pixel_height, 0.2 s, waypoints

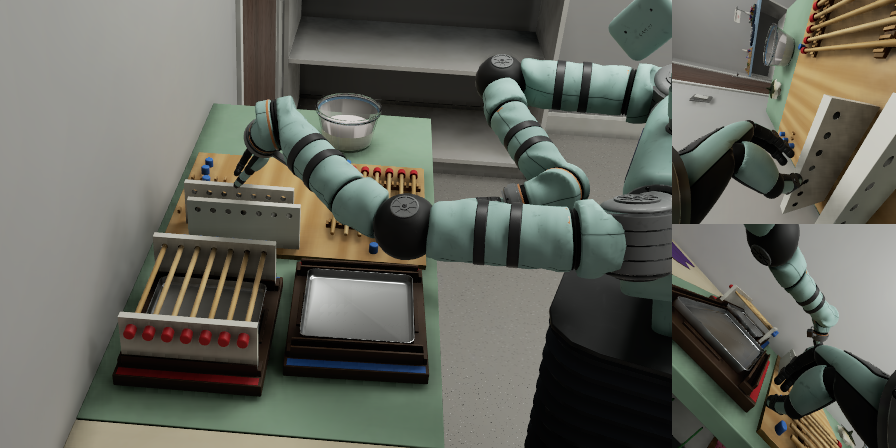R 214 811 1207, -50 87 2, -87 -50 2, 15, tips 13 26 105, 17 53 105, 4 53 106. L -131 779 1344, -50 86 4, -8 0 -100, 20, tips 12 -23 104, 20 -56 105, 5 -56 105. Base. Camera 890, 2 54 84, 100 -4 0

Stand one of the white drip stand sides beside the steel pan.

R444243080500500500499t500500499i500500500m500500500 L240190083500500500499t500501500i500500500m500500500 B500500500
